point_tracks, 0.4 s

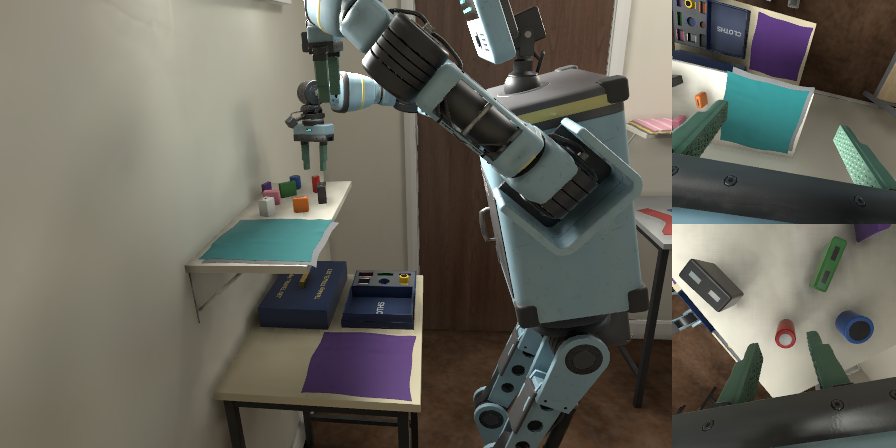R -62 -171 1444, 3 96 27, -86 -11 50, 47. L -12 -259 963, 7 93 35, -17 36 -92, 110. Base. Camera 751, -8 -93 -35
0: (312.2, 123.5, 1.412)
1: (323.5, 165.6, 1.427)
2: (304.5, 164.4, 1.460)
10: (324.0, 25.2, 0.921)
11: (322.7, 94.8, 0.904)
12: (334.6, 87.4, 1.023)
base: (0.000, 0.000, 0.000)

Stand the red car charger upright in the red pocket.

0: (312.3, 124.2, 1.412)
1: (323.6, 166.3, 1.428)
2: (304.5, 165.0, 1.461)
10: (323.8, 25.3, 0.921)
11: (322.5, 95.0, 0.904)
12: (334.4, 87.6, 1.023)
